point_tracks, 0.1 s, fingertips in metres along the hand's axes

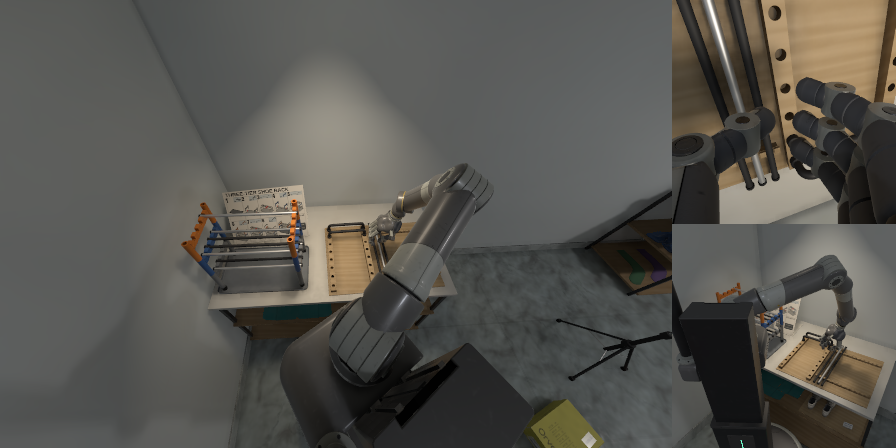R 208 74 1130, -29 59 75, -95 -27 -16, 15, tips 0 -20 176, 30 18 178, 0 18 178, -30 18 178. Base. Head -35 50. Camera 1060, 0 -64 -77
0: (387.3, 223.7, 1.040)
1: (379.3, 238.5, 1.133)
2: (373.0, 236.8, 1.127)
3 thumb: (0.000, -0.020, 0.176)
4 index: (0.030, 0.018, 0.178)
5 middle: (0.000, 0.018, 0.178)
6 ring: (-0.030, 0.018, 0.178)
base: (0.000, 0.000, 0.000)
head: (-0.608, 0.878)

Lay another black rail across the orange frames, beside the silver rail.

0: (394.2, 227.5, 1.072)
1: (385.4, 241.8, 1.164)
2: (379.5, 240.6, 1.156)
3 thumb: (0.000, -0.019, 0.176)
